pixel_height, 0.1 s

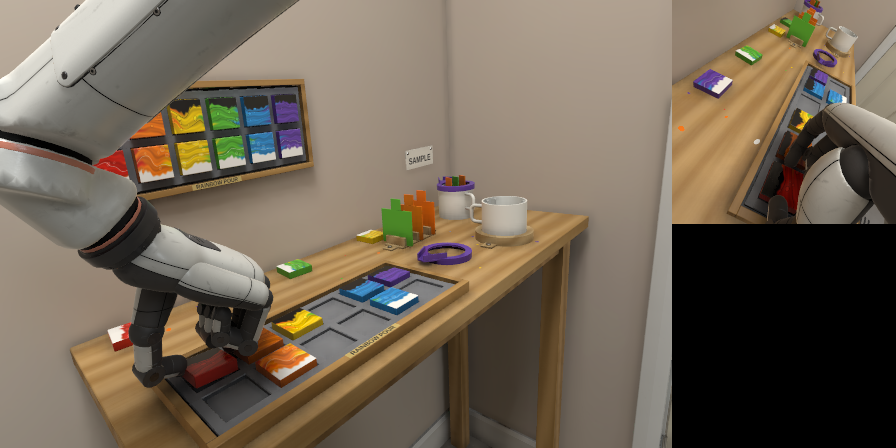R -174 259 403, -18 98 9, 73 7 67, 27, tips 23 33 155, 24 97 156, 9 64 89, -15 61 80, -31 60 72. Base. Camera 280, -3 26 97, 100 10 0

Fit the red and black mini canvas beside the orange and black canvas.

R207365017510500499485t500506498i500495499m500499501r500500501l501500500 B500500500
